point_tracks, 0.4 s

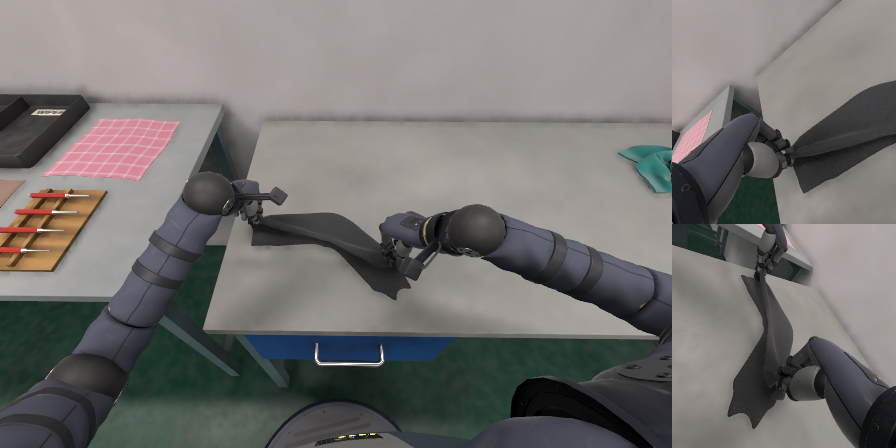R 114 65 605, -2 60 80, -61 -64 46, 0, tips 15 43 124, 22 51 126, 4 49 126, -13 47 122, -27 49 109. L -185 -16 675, 0 59 81, 2 81 -58, 0, tips 15 -40 125, 22 -54 126, 3 -50 126, -13 -47 122, -27 -49 109. Base. Head -12 52. Camera 1374, 0 -62 -79
0: (401.9, 219.4, 0.509)
1: (393.3, 257.8, 0.601)
2: (386.6, 251.1, 0.610)
3: (0.015, 0.043, 0.124)
4: (0.022, 0.051, 0.126)
5: (0.004, 0.049, 0.126)
6: (-0.013, 0.047, 0.122)
7: (-0.027, 0.049, 0.109)
10: (241.7, 179.5, 0.577)
11: (254.3, 219.6, 0.669)
12: (255.5, 212.7, 0.681)
13: (0.015, -0.040, 0.125)
14: (0.022, -0.054, 0.126)
15: (0.003, -0.050, 0.126)
16: (-0.013, -0.047, 0.122)
17: (-0.027, -0.049, 0.109)
base: (0.000, 0.000, 0.000)
head: (-0.209, 0.907)

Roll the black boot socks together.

0: (409.2, 215.5, 0.514)
1: (399.4, 254.3, 0.606)
2: (392.9, 247.5, 0.616)
3: (0.022, 0.085, 0.097)
4: (0.018, 0.025, 0.112)
5: (0.006, 0.034, 0.117)
10: (252.7, 172.6, 0.590)
11: (263.9, 213.1, 0.681)
12: (265.3, 206.3, 0.694)
13: (0.022, -0.085, 0.096)
14: (0.018, -0.026, 0.112)
15: (0.006, -0.035, 0.118)
base: (-0.015, 0.000, 0.030)
head: (-0.207, 0.906)
